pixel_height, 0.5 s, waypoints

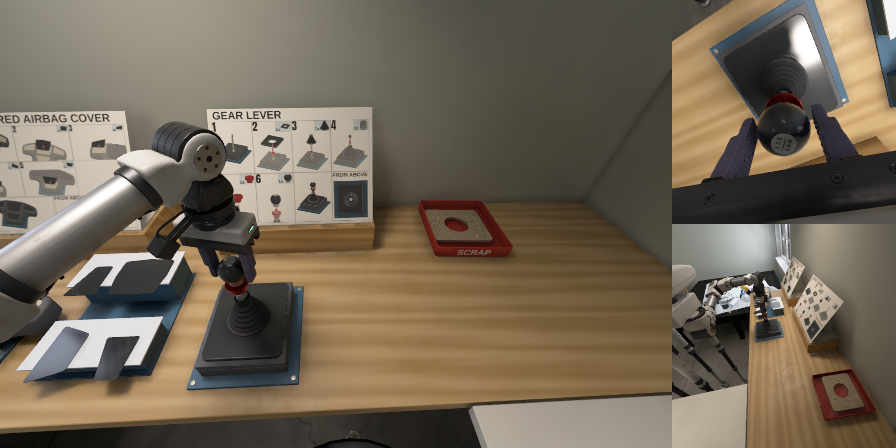R -181 375 325, 0 100 0, -98 0 19, 56. Base. Camera 576, 0 63 77, 100 0 0

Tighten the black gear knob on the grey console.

R232270201500413500500 B500500500
